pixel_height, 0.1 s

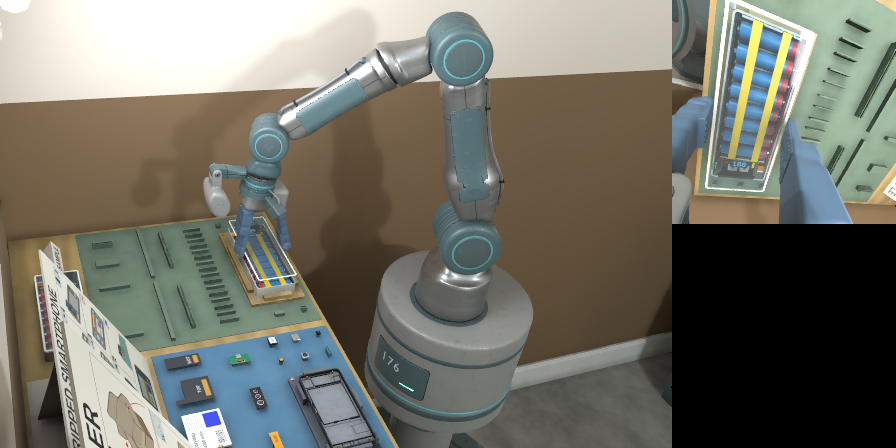R -75 904 1241, -14 99 -6, -91 -15 -38, 78. Base. Camera 958, 7 55 83, 99 -13 0

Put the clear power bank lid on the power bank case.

R242247052500500499495 B500500500
